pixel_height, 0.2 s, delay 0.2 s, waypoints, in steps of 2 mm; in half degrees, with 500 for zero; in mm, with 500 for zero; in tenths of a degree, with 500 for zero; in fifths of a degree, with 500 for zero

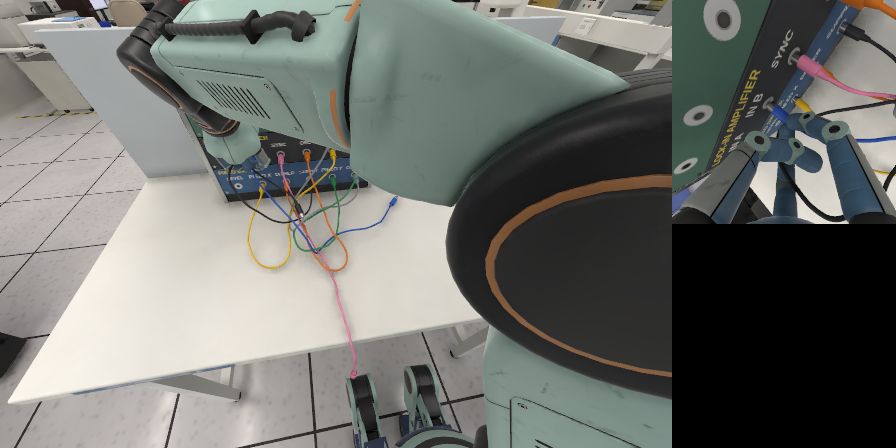R -183 271 419, -8 83 56, 12 56 -82, 17, tips 0 29 108, 7 8 146, -6 7 146. Base. Head -9 49. Camera 1276, 0 75 66, 100 0 0

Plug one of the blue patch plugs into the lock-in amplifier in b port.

R250156503502500500499t500500501i488488491m510481488 B500500500 E499500
